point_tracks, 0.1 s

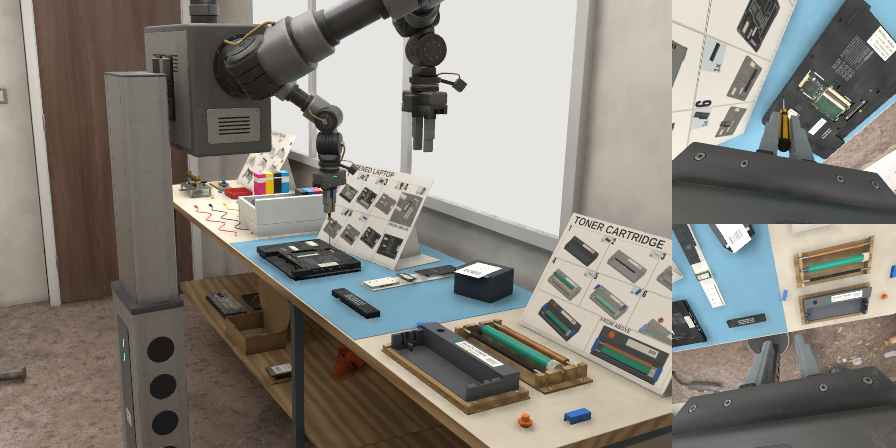R 195 -176 1617, 0 97 24, 48 21 -85, 30. L -21 -49 2300, 0 97 24, -67 17 -72, 14. Base. Camera 1457, 0 -97 -24
0: (423.5, 90.3, 1.588)
1: (415.5, 143.3, 1.638)
2: (428.4, 145.9, 1.595)
10: (328.5, 170.3, 2.272)
11: (324.9, 208.4, 2.288)
12: (332.0, 206.7, 2.312)
base: (0.000, 0.000, 0.000)

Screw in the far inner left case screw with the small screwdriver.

0: (423.4, 90.3, 1.588)
1: (415.4, 143.3, 1.638)
2: (428.4, 146.0, 1.595)
10: (328.3, 170.6, 2.270)
11: (327.6, 208.4, 2.289)
12: (329.0, 207.1, 2.308)
